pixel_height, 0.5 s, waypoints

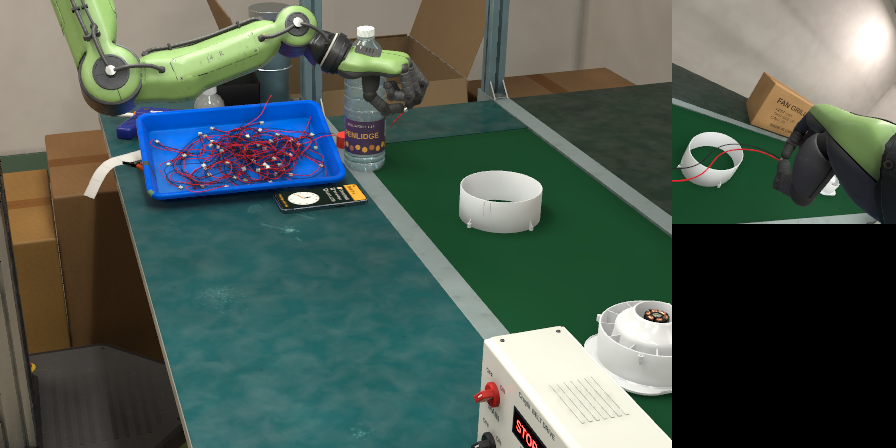R 114 563 1597, 43 90 -2, 89 -43 -14, 0, tips 18 36 106, 19 52 107, 6 45 64, -10 42 57. Camera 781, 0 43 90, 100 0 0

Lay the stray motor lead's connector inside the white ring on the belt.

R476098226512508509501t500504498i501497498m500500500r500499500
